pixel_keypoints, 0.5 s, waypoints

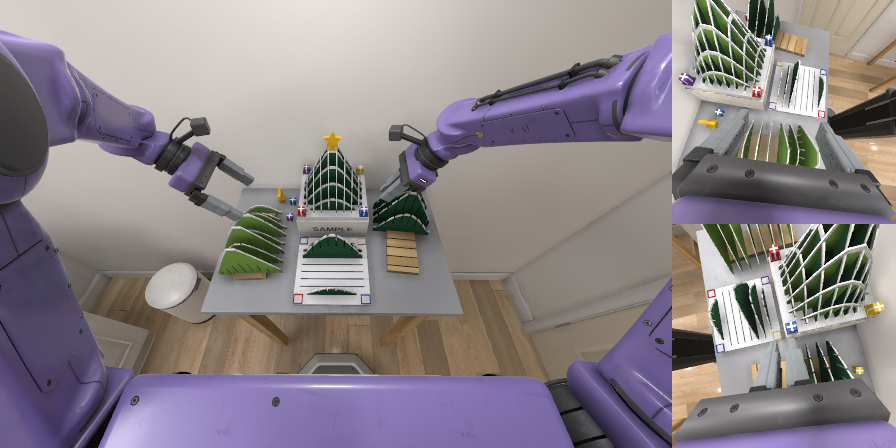R 127 -78 560, -48 46 75, 6 -83 55, 13. L -210 -62 498, 65 45 62, -1 81 -58, 94. Base. Head 0 54. Camera 1502, 0 -58 -81

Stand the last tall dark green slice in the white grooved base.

R623384587583437581582423577 L348407500 B500500500 E501499
